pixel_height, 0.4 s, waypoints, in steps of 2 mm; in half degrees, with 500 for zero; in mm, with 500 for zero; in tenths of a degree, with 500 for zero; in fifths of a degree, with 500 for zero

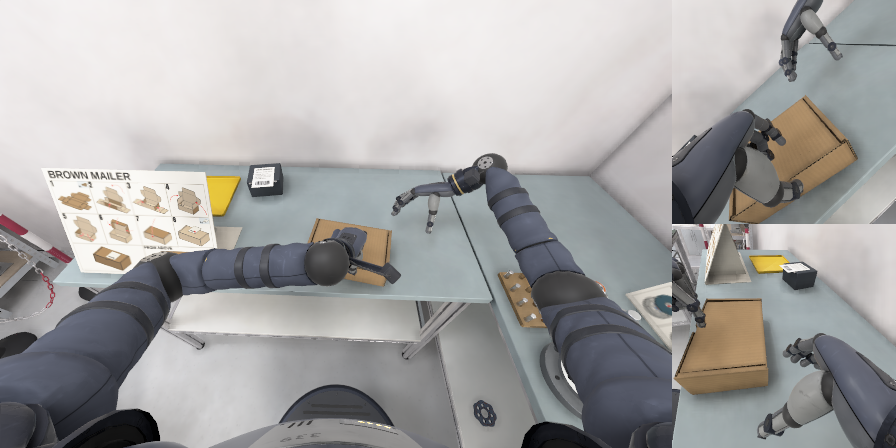R 218 500 449, -31 87 -39, -78 0 63, 91, tips 15 -6 125, 21 100 125, 4 100 125, -13 101 121, -28 100 104. L 53 500 319, 11 99 13, -30 16 -94, 33, tips 15 -14 124, 15 -81 125, 6 -43 74, -10 -40 66, -22 -39 59. Base. Head 1 49. Camera 1468, 0 76 66, 100 0 0

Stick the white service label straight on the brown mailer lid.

R410219483500500500501t500499500i500500500m500500500l500500500 L355255490500500500501t500501500i500501500m500500500r500500500l500500500 B500500500
